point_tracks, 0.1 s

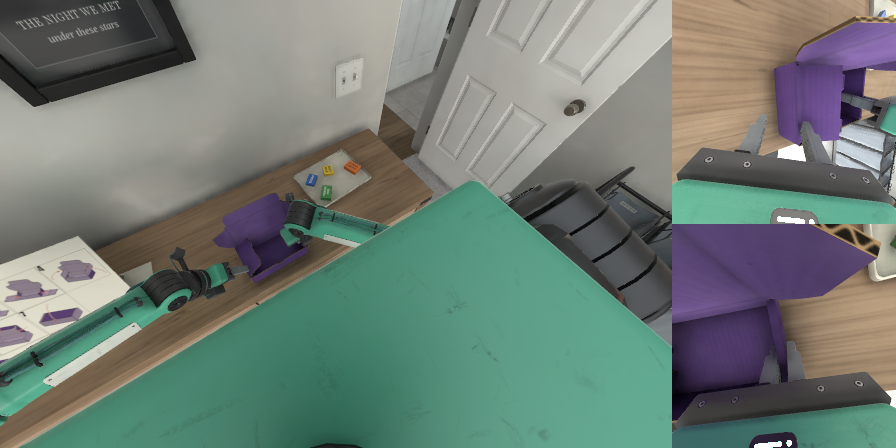R -120 49 825, -14 31 94, 83 -47 28, 9. L -291 145 725, 35 1 94, 82 -48 -30, 48. Base. Camera 767, 0 -49 -87
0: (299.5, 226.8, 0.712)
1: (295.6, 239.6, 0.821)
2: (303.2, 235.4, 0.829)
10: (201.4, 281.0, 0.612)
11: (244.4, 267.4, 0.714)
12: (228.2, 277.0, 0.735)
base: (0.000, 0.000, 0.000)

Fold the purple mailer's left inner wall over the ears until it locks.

0: (297.1, 229.6, 0.715)
1: (295.5, 241.6, 0.825)
2: (300.8, 238.6, 0.831)
10: (211.3, 274.8, 0.618)
11: (252.2, 261.7, 0.721)
12: (235.9, 273.4, 0.740)
